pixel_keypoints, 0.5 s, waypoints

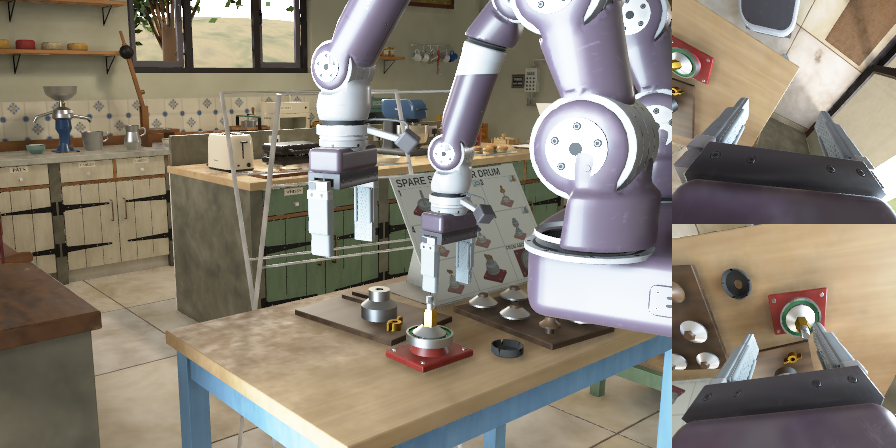R 194 98 1234, 0 98 20, -75 13 -64, 78. L 12 19 942, 1 98 20, -55 17 -82, 94. Base. Camera 1315, -1 -98 -20

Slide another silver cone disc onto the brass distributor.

R702486562714575558683589563 L507386502484532501529509501 B500500500
